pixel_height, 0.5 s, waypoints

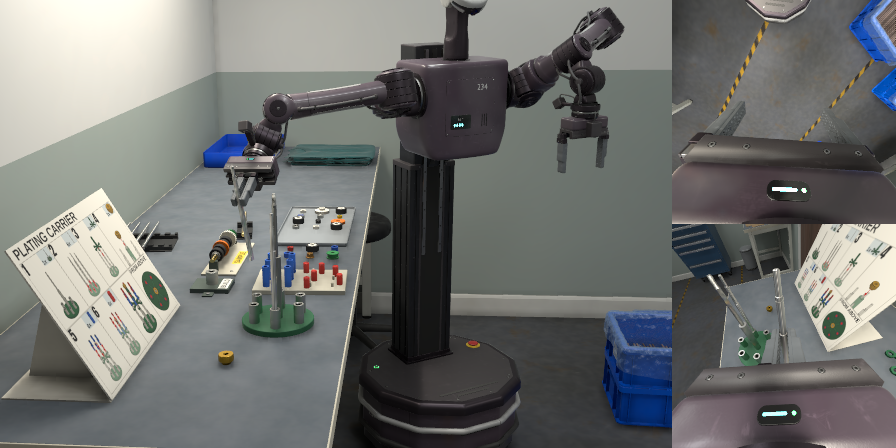R -211 430 1664, -20 46 -86, -97 5 25, 10. L 601 428 1954, 0 100 0, 91 0 42, 110. Base. Camera 659, 0 28 96, 100 1 0

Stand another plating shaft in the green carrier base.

R259210225472494511490 L580164231500500500500 B500500500
